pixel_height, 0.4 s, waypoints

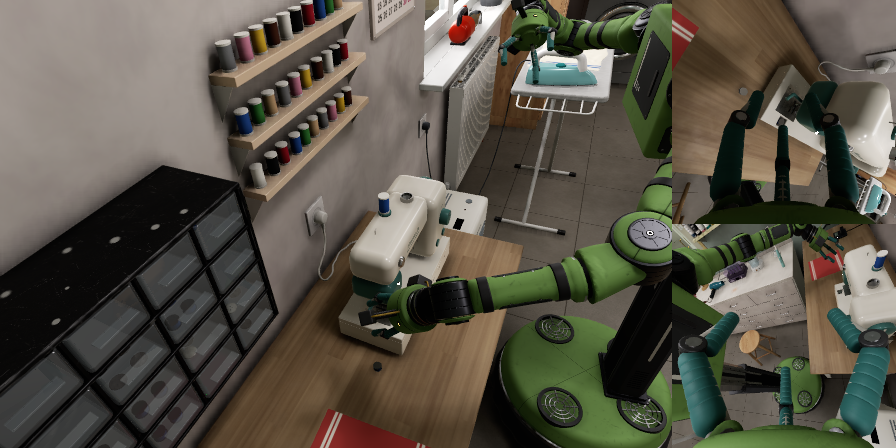R 416 385 1005, -23 41 -88, -97 -10 21, 102. L 17 699 553, -48 73 48, -51 -68 53, 55. Camera 913, -7 63 78, 99 11 0

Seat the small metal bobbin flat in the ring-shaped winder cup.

R529065528 L381319206500499500500
